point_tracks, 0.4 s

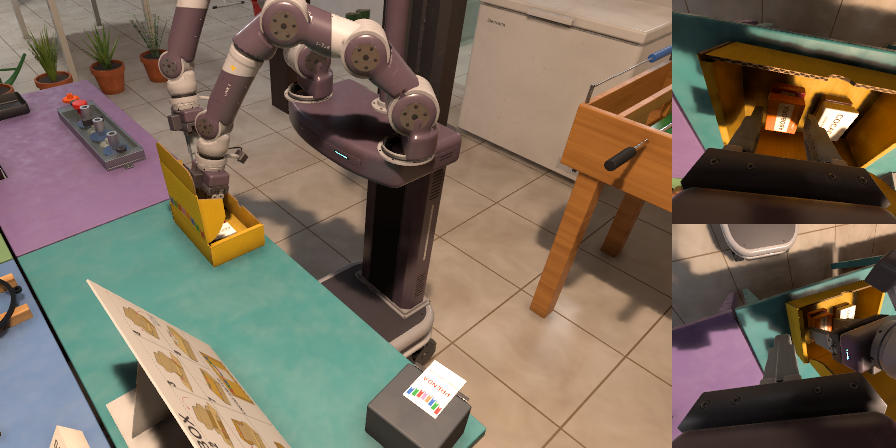R -341 -161 1260, 13 94 33, 58 20 -79, 0. L -306 -25 1205, -20 86 47, 61 48 -62, 57. Base. Camera 765, 2 -79 -61
0: (185.8, 108.8, 1.220)
1: (195.3, 157.5, 1.268)
2: (198.2, 158.3, 1.252)
10: (209.6, 166.2, 1.148)
11: (213.1, 220.3, 1.181)
12: (198.3, 205.0, 1.229)
base: (0.000, 0.000, 0.000)

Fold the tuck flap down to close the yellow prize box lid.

0: (185.6, 109.0, 1.220)
1: (195.1, 157.6, 1.267)
2: (198.1, 158.4, 1.252)
10: (208.4, 152.1, 1.125)
11: (216.8, 206.6, 1.165)
12: (203.6, 191.1, 1.216)
